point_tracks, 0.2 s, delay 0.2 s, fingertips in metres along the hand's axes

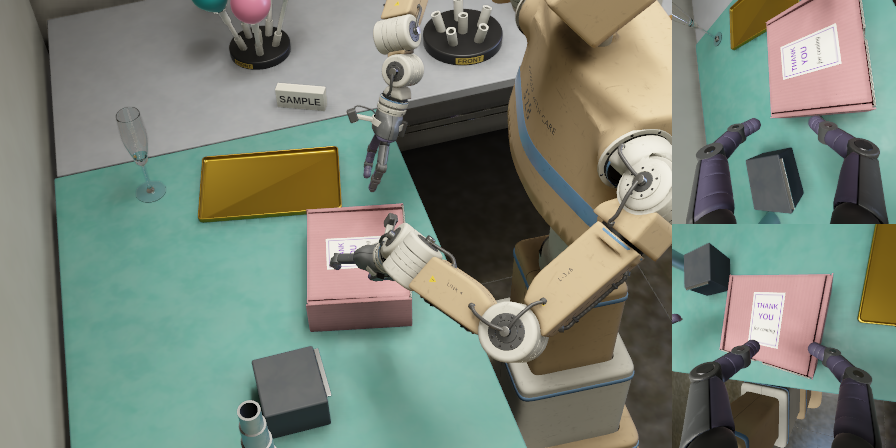R 72 -96 2015, -26 89 37, -12 -41 90, 56, tips 0 -37 146, 0 36 146. L 37 88 1841, -36 20 91, 91 28 30, 56, tips 0 37 146, 0 -36 146. Base. Camera 1628, -7 -67 -73
0: (385.7, 123.3, 1.971)
1: (372.5, 183.9, 1.981)
2: (366.8, 170.3, 2.050)
3 thumb: (0.000, -0.037, 0.146)
4 index: (0.000, 0.036, 0.146)
10: (380.0, 259.1, 1.731)
11: (372.8, 274.9, 1.852)
12: (336.4, 264.2, 1.830)
13 thumb: (0.000, 0.037, 0.146)
14 index: (0.000, -0.036, 0.146)
base: (0.000, 0.000, 0.000)

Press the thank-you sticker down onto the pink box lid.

0: (388.0, 114.9, 1.976)
1: (374.9, 175.4, 1.987)
2: (369.2, 162.2, 2.055)
10: (383.9, 261.5, 1.714)
11: (376.8, 277.3, 1.835)
12: (339.9, 266.5, 1.813)
13 thumb: (0.000, 0.038, 0.146)
